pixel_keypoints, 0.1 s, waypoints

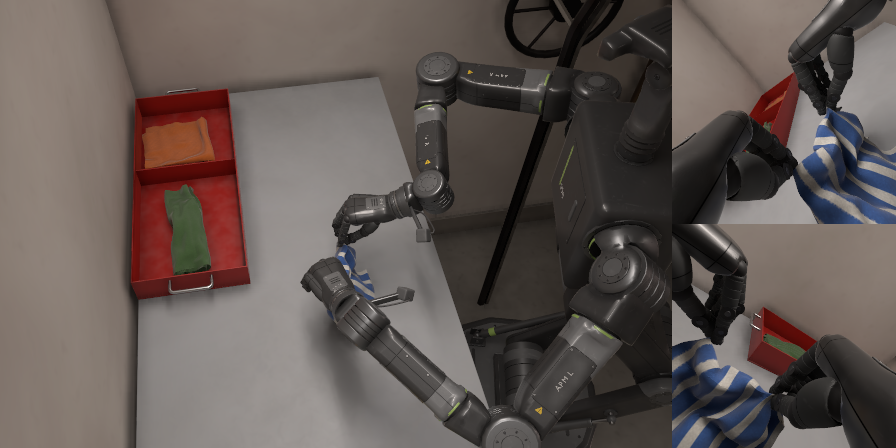R 17 35 1379, -43 59 68, -90 -27 -34, 0, tips 15 42 124, 22 52 126, 3 47 124, -12 47 122, -28 49 109. L -18 120 1311, -19 25 95, 39 90 -16, 0, tips 15 -52 121, 22 -57 127, 4 -50 125, -13 -47 122, -28 -49 109. Base. Camera 1234, 0 -62 -79

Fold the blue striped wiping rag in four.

R520478516500530515492526516t506540475i497473486m502493496l500500500 L491579517481600515476583515t505470480i497528487m500511495r500500500l500499500 B499501500
